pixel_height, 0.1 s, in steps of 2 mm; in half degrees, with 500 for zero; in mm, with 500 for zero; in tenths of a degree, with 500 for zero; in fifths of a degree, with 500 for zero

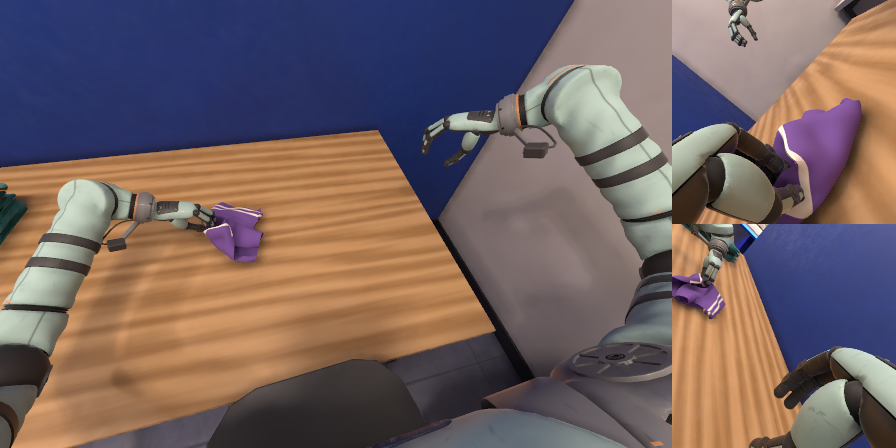R 224 299 407, -21 97 12, -85 -24 46, 38, tips 13 14 105, 18 65 105, 3 65 105. L -296 482 336, 32 94 11, -89 34 -30, 0, tips 15 -38 102, 17 -49 105, 3 -45 104. Base. Head -15 45. Camera 1339, 3 80 60, 100 -4 0

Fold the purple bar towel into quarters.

R437154520500500500499t500500500i500500500m500500500 L205229426500500500500t501481490i500518492m501504498 B500500500 E501500
